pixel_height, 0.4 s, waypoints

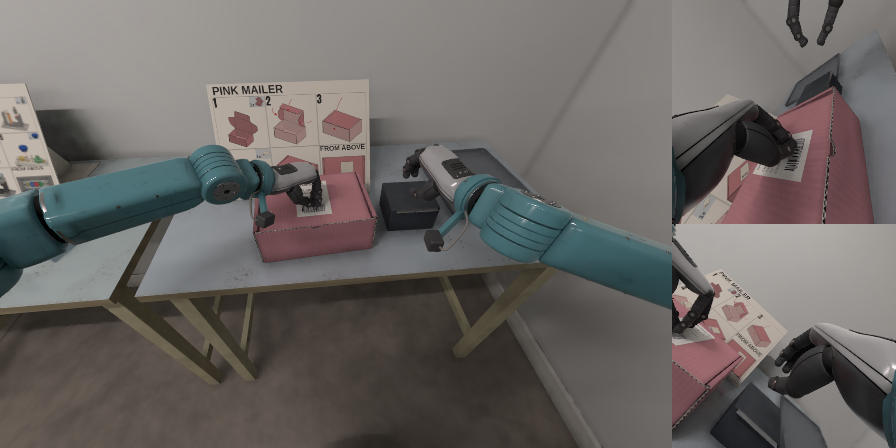R 147 298 402, -17 77 62, -20 -64 74, 18, tips 15 30 125, 22 64 126, 4 63 126. L -50 375 433, 25 94 25, -67 35 -66, 0, tips 14 -46 122, 23 -51 126, 4 -50 125. Base. Head -6 46. Camera 490, 0 72 70, 100 0 0

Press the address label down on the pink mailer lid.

R413181192500500500501t500500500i500500500 L313208109500499500500t501491496i498509496m501504498 B500500500
